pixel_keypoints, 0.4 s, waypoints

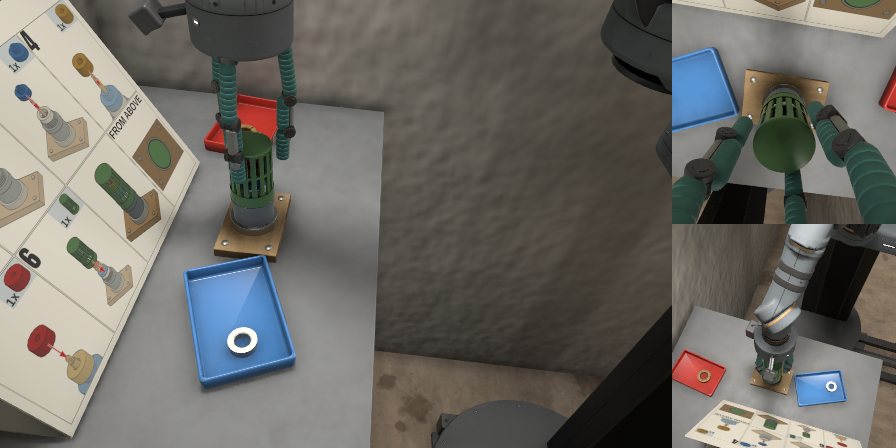R -101 -85 589, -6 71 70, -72 -52 46, 61. Base. Camera 485, 7 -71 -70

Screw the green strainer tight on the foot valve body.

R408249500431408509398374492 B500500500
